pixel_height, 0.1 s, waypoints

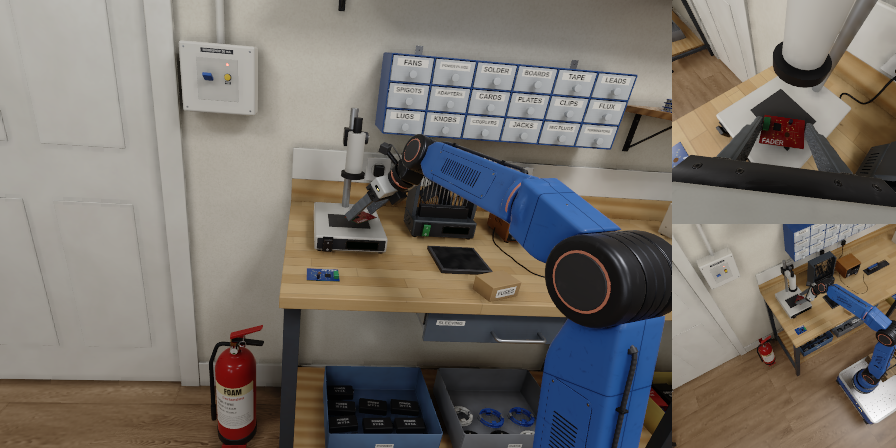R 106 414 1045, -45 75 48, 72 -1 69, 79. Camera 508, 3 40 92, 100 -8 0

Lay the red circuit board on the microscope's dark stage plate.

R358211090500501501485
